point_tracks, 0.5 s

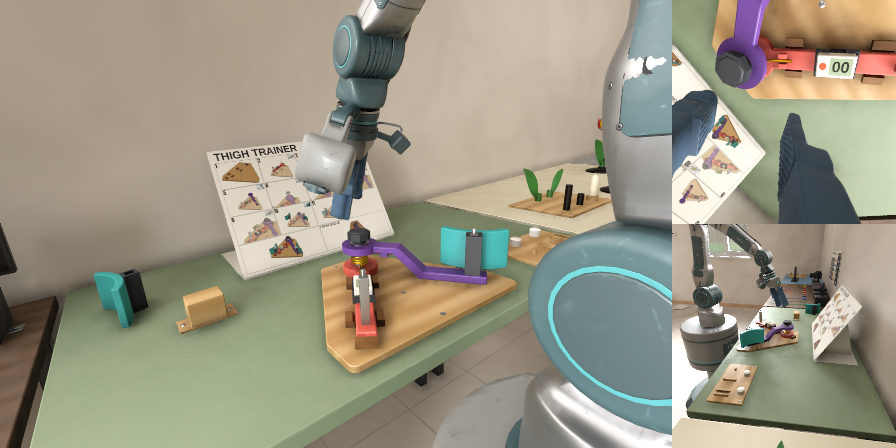R 10 -24 595, -13 84 52, -31 47 -83, 59. Base. Camera 321, -7 -95 -29
0: (351.7, 141.3, 0.532)
1: (347.1, 199.5, 0.628)
2: (333.4, 219.7, 0.562)
base: (0.000, 0.000, 0.000)

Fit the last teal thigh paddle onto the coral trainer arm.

0: (261.0, 150.4, 0.532)
1: (266.1, 206.7, 0.628)
2: (239.2, 225.7, 0.563)
